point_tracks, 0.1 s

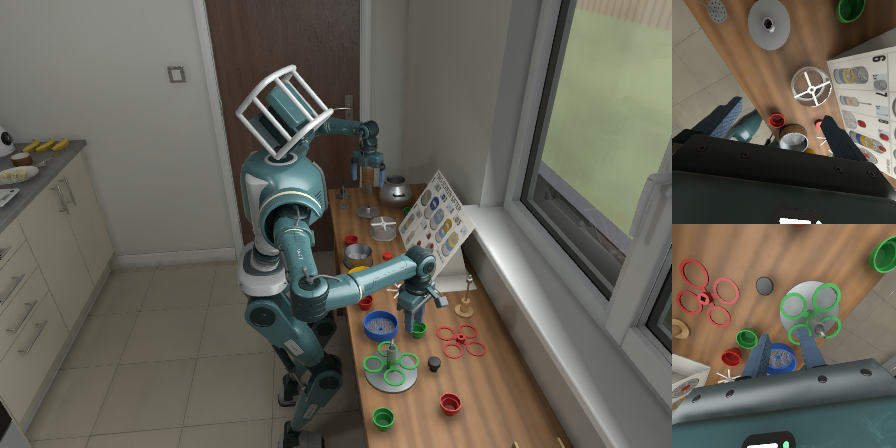R 211 268 1255, 2 85 53, -66 41 -63, 38. L 125 -172 1829, 2 84 53, 83 28 -48, 110. Base. Camera 1057, -3 -85 -53
0: (416.1, 287.5, 1.191)
1: (418.9, 316.2, 1.273)
2: (406.9, 327.9, 1.236)
10: (367.2, 151.2, 1.765)
11: (381.3, 183.3, 1.798)
12: (352.8, 175.6, 1.860)
base: (0.000, 0.000, 0.000)

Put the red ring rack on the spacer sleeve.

0: (433.9, 280.5, 1.213)
1: (437.1, 309.5, 1.294)
2: (422.6, 320.1, 1.259)
10: (367.2, 151.1, 1.765)
11: (381.3, 183.3, 1.798)
12: (352.8, 175.6, 1.860)
